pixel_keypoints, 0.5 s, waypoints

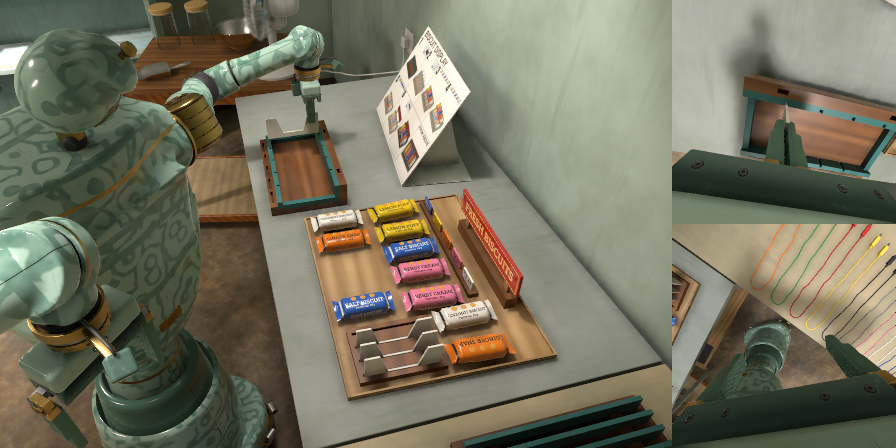R -252 192 588, 3 75 66, -46 60 -66, 110. L -69 -295 1420, 3 75 66, 20 64 -74, 3. Base. Camera 838, -3 -75 -66

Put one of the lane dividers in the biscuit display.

R244652500 L472287506475348508475344504 B500500500
